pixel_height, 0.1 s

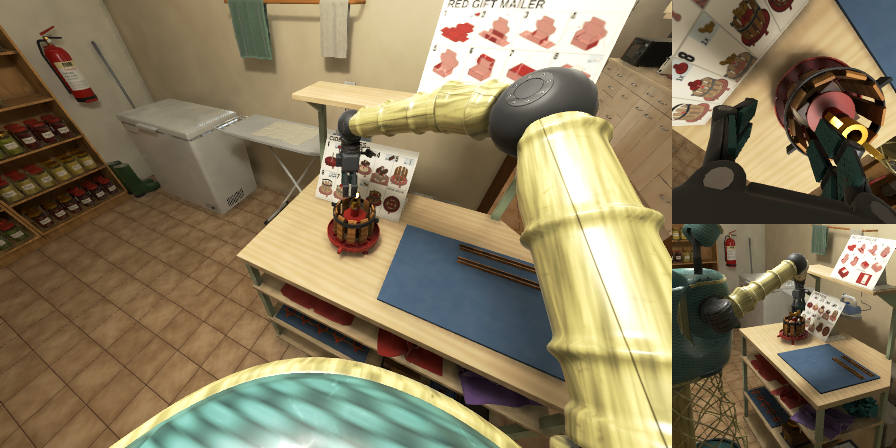R 48 510 728, 0 100 -1, 3 -1 -100, 76. Base. Camera 712, 0 70 72, 100 0 0

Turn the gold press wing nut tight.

R358186201500485500499 B500500500
